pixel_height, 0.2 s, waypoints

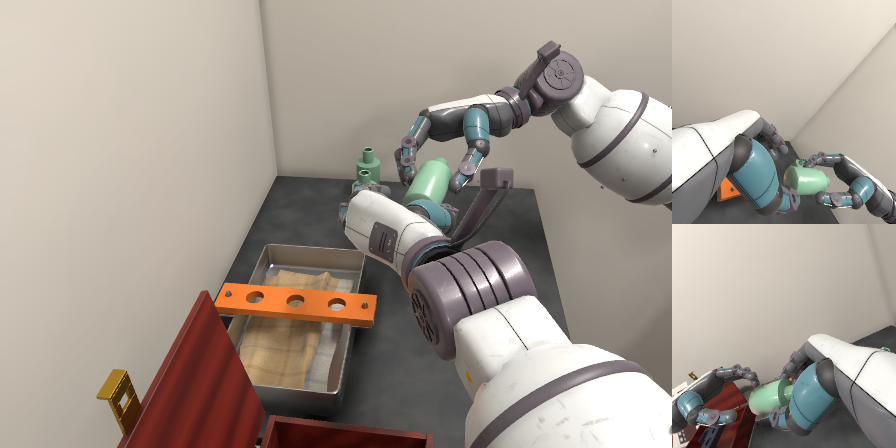R 123 397 689, -37 42 -83, -91 0 41, 39, tips 22 25 153, 29 86 155, 6 82 154. L 80 381 590, 37 37 85, 92 0 -40, 61, tips 21 -17 153, 30 -99 155, 6 -99 155. Base. Camera 622, -2 57 82, 100 3 0

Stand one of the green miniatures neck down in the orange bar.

R432176225500500500485t504526494i499480494m500494498 L415205228505500498501t500500500i500500500 B500500500
